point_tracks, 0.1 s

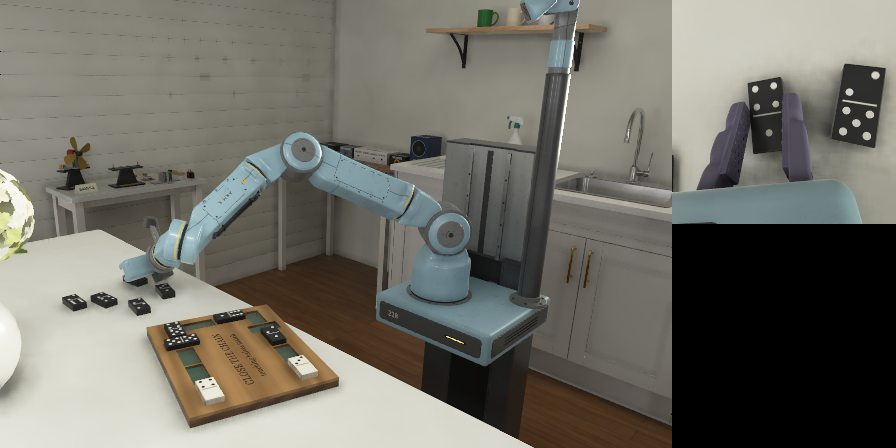R -448 112 1262, -68 39 62, 59 -21 78, 27. Base. Camera 488, 3 -96 -27
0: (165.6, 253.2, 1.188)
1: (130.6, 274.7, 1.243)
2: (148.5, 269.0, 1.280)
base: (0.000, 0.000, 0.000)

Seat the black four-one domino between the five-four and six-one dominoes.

0: (165.6, 251.4, 1.187)
1: (130.9, 272.9, 1.243)
2: (148.0, 267.5, 1.278)
